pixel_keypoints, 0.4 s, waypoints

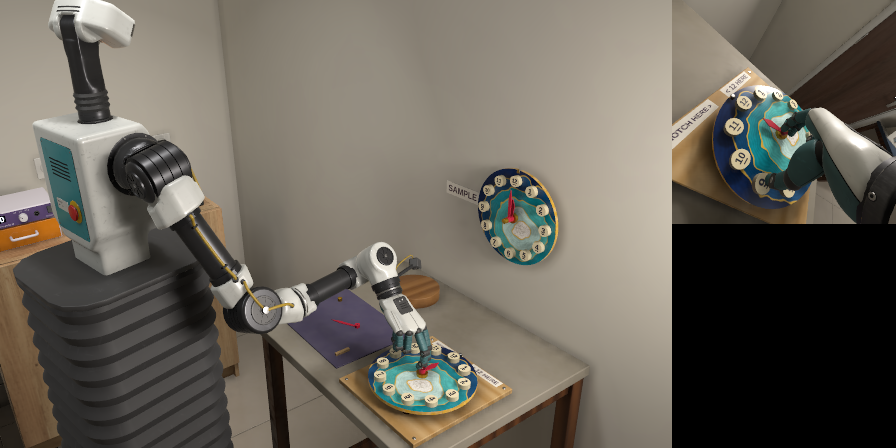R 165 292 1441, 0 94 35, 58 29 -76, 71, tips 15 4 125, 23 90 125, 6 90 124, -10 40 67, -22 39 60. Base. Camera 1729, -4 -91 -41

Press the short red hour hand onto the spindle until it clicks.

R575628501557683504585713502t500500500i501500500m501502502r500500499l500500499 B500500500
